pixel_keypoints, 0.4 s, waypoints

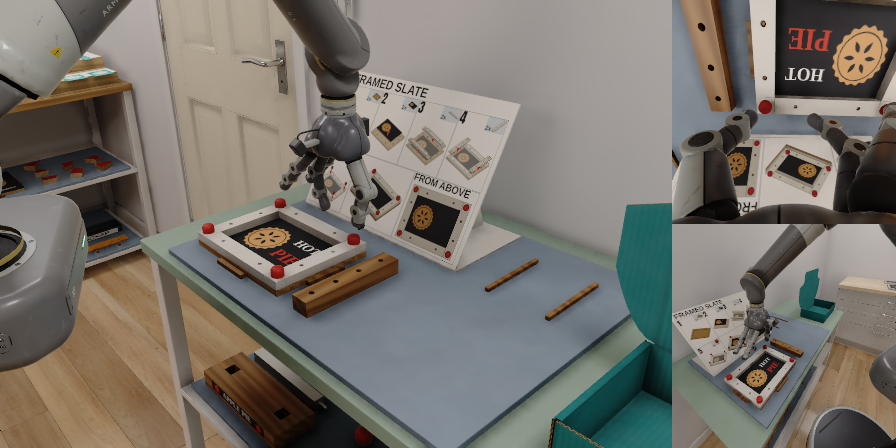R 7 -31 1127, 2 89 46, -64 -34 69, 68, tips 0 -49 177, 30 125 157, 0 43 178, -30 122 159. Base. Camera 563, -4 -90 -43

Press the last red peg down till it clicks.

R478325477498435473465413479t500501499i500499500m500503500r500503497 B500500500
